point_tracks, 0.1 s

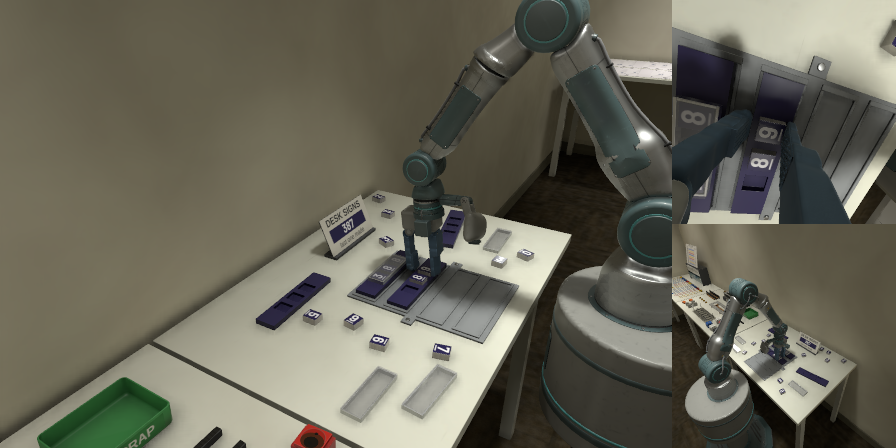R 225 104 1258, 14 93 35, 83 9 -56, 40. Base. Camera 678, -1 -90 -44
0: (428.2, 219.8, 1.215)
1: (420.3, 266.1, 1.274)
2: (444.5, 269.6, 1.241)
base: (0.000, 0.000, 0.000)

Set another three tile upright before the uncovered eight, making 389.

0: (428.7, 214.8, 1.211)
1: (420.7, 261.5, 1.270)
2: (445.0, 264.9, 1.237)
